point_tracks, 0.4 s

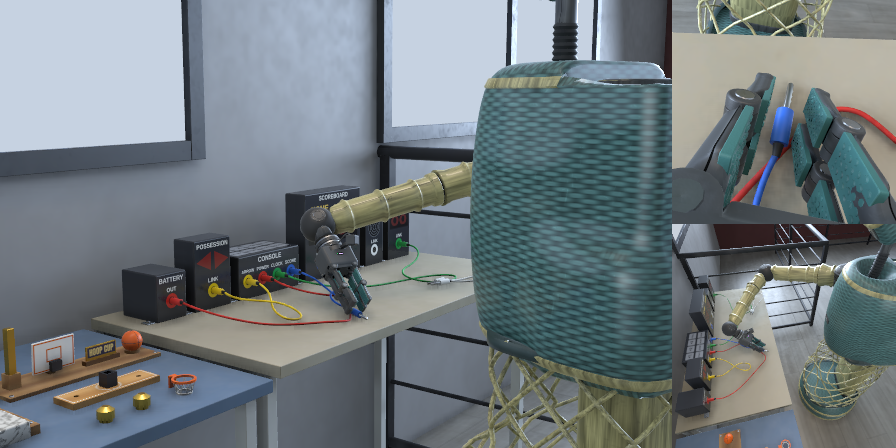R 46 177 1997, 39 76 -52, -85 8 -52, 26. Base. Camera 515, 0 -99 -15
0: (334.6, 259.2, 2.060)
1: (363.4, 298.6, 2.009)
2: (346.6, 301.2, 1.986)
base: (0.000, 0.000, 0.000)

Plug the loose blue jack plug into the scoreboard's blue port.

0: (334.6, 259.3, 2.061)
1: (358.8, 299.4, 2.003)
2: (351.4, 300.5, 1.993)
